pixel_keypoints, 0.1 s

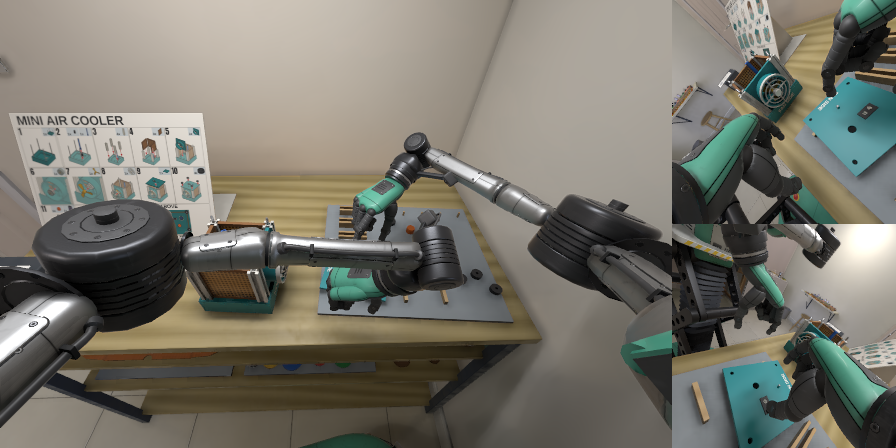R 76 36 589, -16 88 44, -80 15 -59, 42, tips 15 8 124, 15 86 125, 6 44 74, -10 40 66, -22 40 59. L 29 142 497, -2 72 69, 92 29 -28, 43, tips 15 -7 124, 15 -86 126, 6 -43 74, -10 -40 66, -22 -39 60. Base. Head -14 41. Camera 550, 1 -71 -70

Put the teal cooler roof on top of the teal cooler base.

R545447499542519502520526496t500500500i500500500m500500500r500500499l500500500 L518552499530622498497601501t500500500i500500500m500500500r500500500l500500500 B514463539 E500500
